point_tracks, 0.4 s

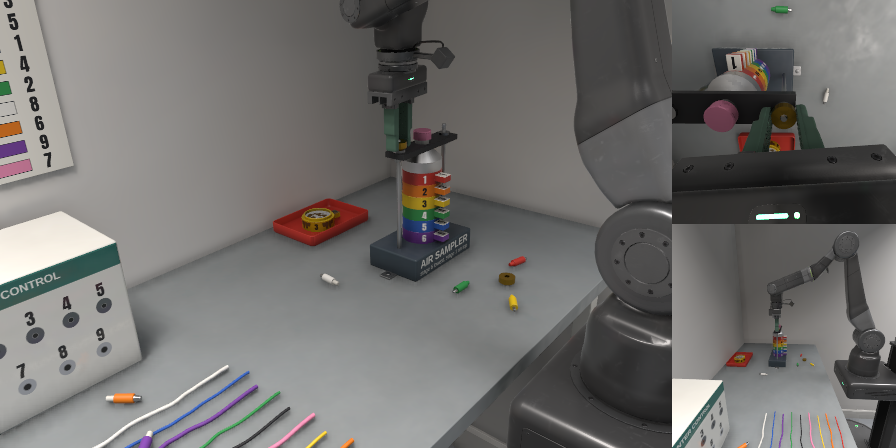R 106 -141 992, 5 91 40, -62 34 -71, 27. Base. Camera 1323, -5 -91 -40
0: (397.0, 68.5, 0.944)
1: (404.7, 137.1, 1.008)
2: (389.9, 143.7, 0.975)
base: (0.000, 0.000, 0.000)

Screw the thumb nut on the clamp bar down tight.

0: (396.6, 68.2, 0.944)
1: (407.1, 135.7, 1.014)
2: (386.8, 144.8, 0.969)
